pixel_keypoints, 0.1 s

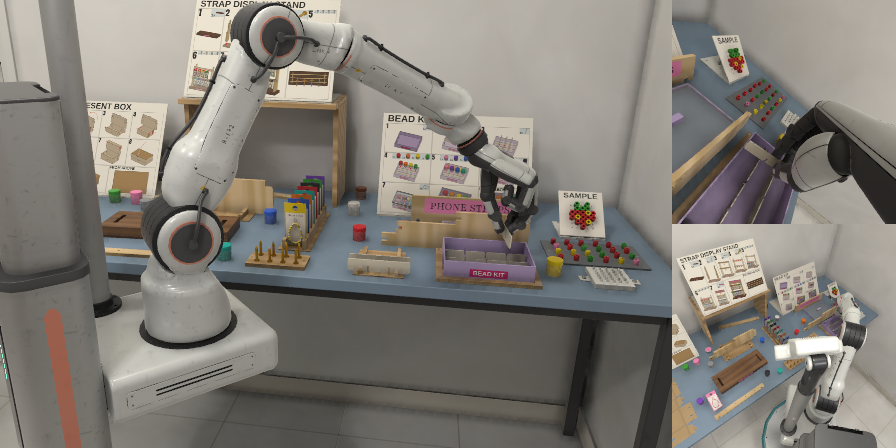R 368 1 1305, 4 94 34, 100 -2 -4, 0, tips 21 56 176, 34 76 178, 9 76 178, -14 61 79, -31 60 72. Base. Camera 543, 1 -94 -34

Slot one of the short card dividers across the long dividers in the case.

R674434505667512504676512503t501505498i499497499m500498499r500500500l501500500
